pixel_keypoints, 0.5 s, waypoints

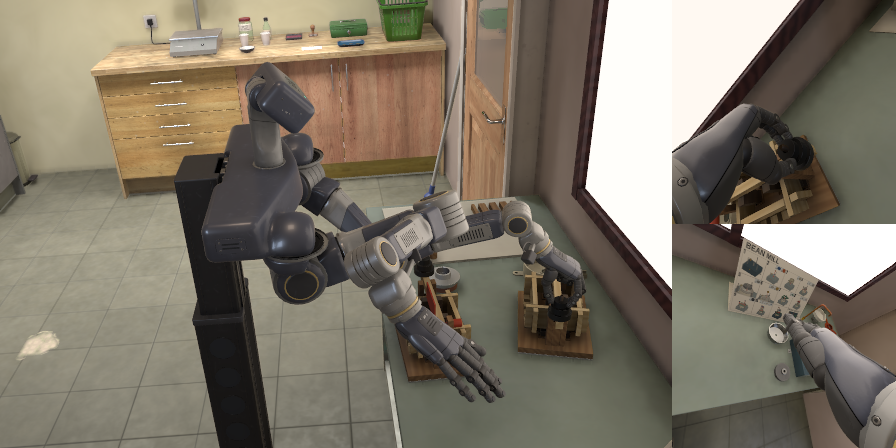R 174 257 1110, 5 87 49, 87 20 -46, 28, tips 56 104 74, 27 141 100, 4 153 102, -18 144 97, -40 121 87. L 536 181 1571, 7 87 49, -97 -6 24, 25, tips 13 -26 124, 24 -66 125, 7 -66 125, -10 -43 56, -22 -41 51. Base. Camera 1908, -7 -88 -48

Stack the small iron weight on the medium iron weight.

R603641500589721499614732501t500500500i500503496m500499500l499502497 L727548500710610501734614500t500502500i500497500m500498500r500500500l500500500 B500500500
